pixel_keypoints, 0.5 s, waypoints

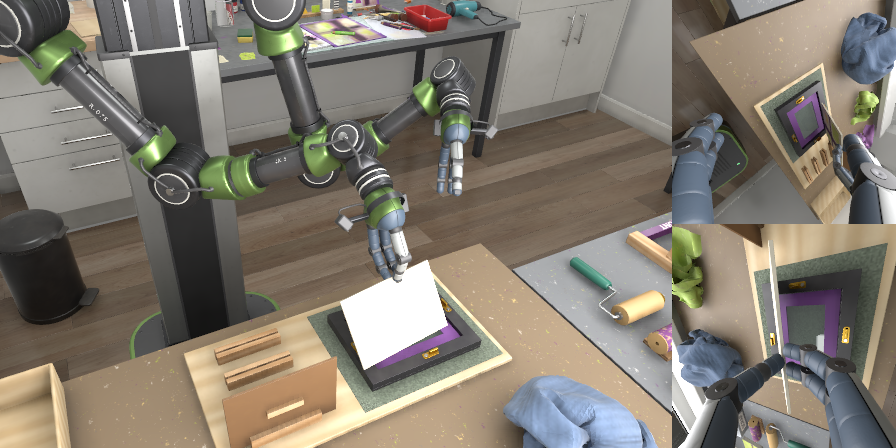R 102 85 966, 20 94 26, -41 -17 90, 0, tips 0 -8 144, 12 7 146, -12 7 146. L 231 -74 1115, -5 100 9, -5 8 -99, 126, tips 0 75 145, 12 -74 147, -12 -74 147. Base. Camera 809, 1 -80 -60

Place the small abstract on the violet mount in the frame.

R554470541575567524568563529t500523486i500479489m500481490 L617354500 B500500500
